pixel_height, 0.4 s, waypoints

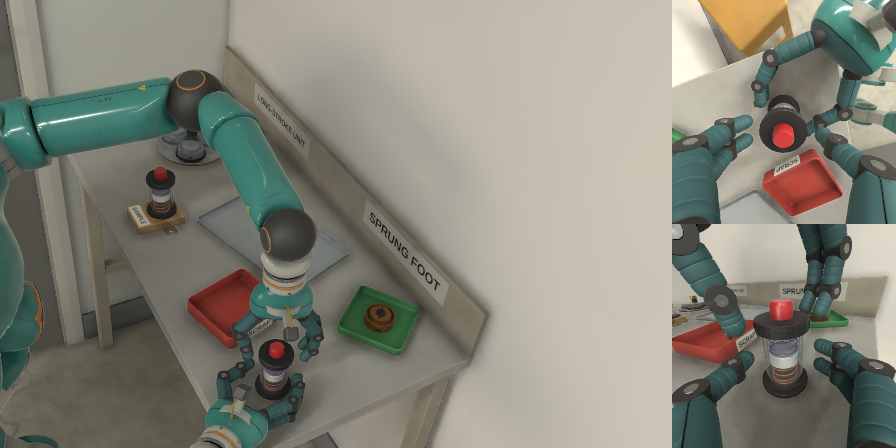R 12 903 708, 39 14 91, 92 0 -39, 65, tips 0 -42 145, 12 40 147, -12 41 147. L 17 852 719, 0 100 1, -98 1 -17, 68, tips 0 43 145, 12 -42 146, -12 -42 146. Base. Camera 942, 8 63 77, 99 -13 0

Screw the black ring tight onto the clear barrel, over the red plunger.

R254389066500500500501t500500500i500500500m500500500 L269317152500500500501t500500500i500500500m500500500 B500500500
